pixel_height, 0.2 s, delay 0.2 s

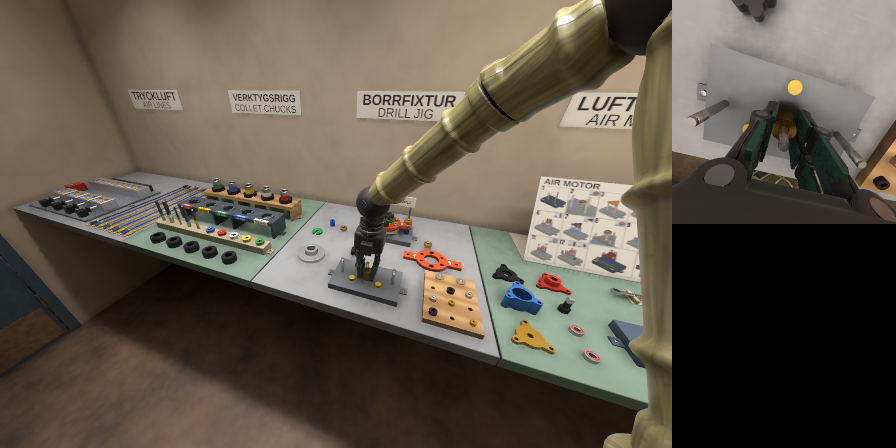R 96 486 535, 0 100 0, 94 0 -35, 25. Base. Head -2 31. Camera 536, 0 51 86, 100 0 0

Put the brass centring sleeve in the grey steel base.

R366270049500500500515 E501500
